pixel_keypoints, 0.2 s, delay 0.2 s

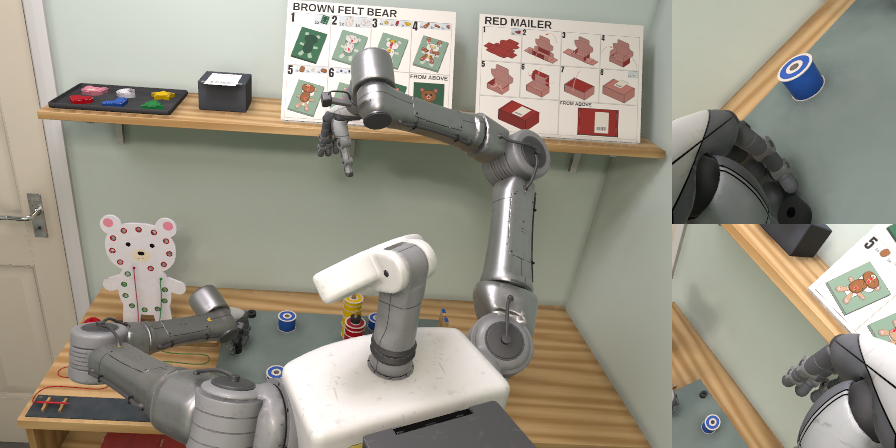R -3 -135 1196, -7 89 45, -37 -45 82, 104, tips 9 -10 133, 25 112 135, 7 113 135, -11 113 131. L -274 334 1558, -6 89 46, -33 42 -85, 30, tips 15 -28 134, 25 -74 135, 7 -74 135, -11 -43 71. Base. Camera 1058, 7 -89 -46

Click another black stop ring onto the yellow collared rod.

R502321500 L400628501397687504404674499t500498500i500506500m500504500r500500500 B500500500
